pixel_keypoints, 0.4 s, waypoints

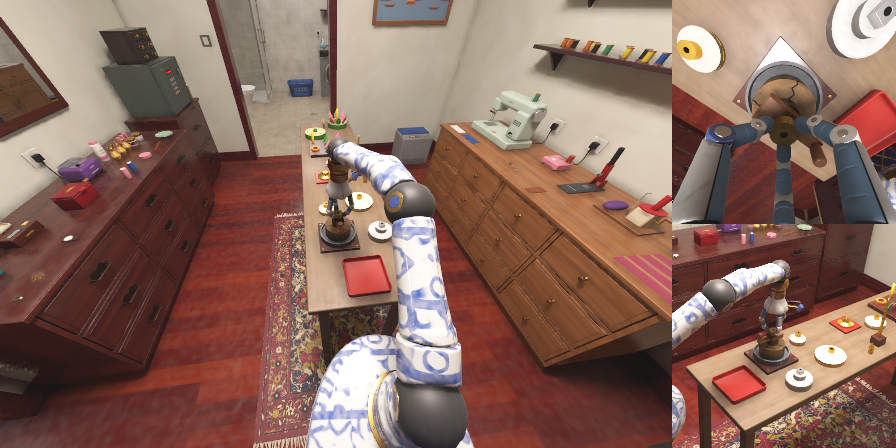R 9 -44 851, -1 71 70, 33 66 -67, 27, tips 0 -21 146, 17 11 146, -20 11 146. Base. Head -1 46. Camera 1508, 0 -71 -70

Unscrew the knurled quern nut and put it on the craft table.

R502441496502473502500488490t500497500i502501500m497501500 B500500500
